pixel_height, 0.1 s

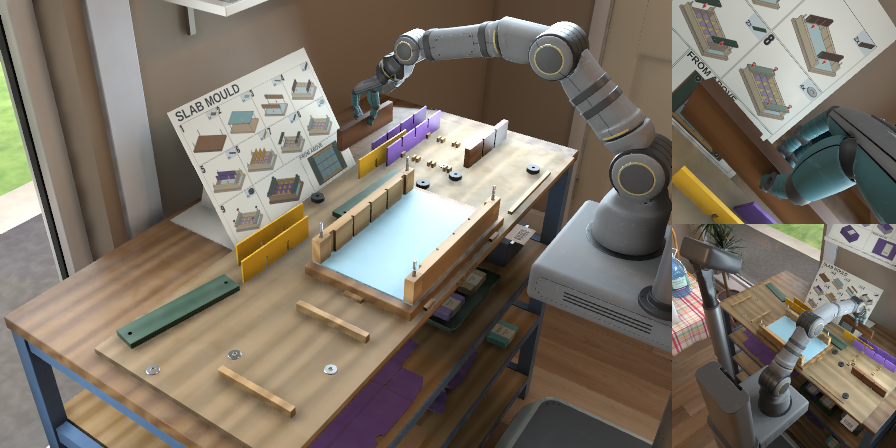R 63 744 1525, 1 100 0, -82 0 57, 10, tips 13 28 105, 17 51 106, 4 50 106. Base. Camera 879, 0 56 83, 100 1 0

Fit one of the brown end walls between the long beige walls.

R371116150500485500490t500508498i500496499m500496499 B500500500
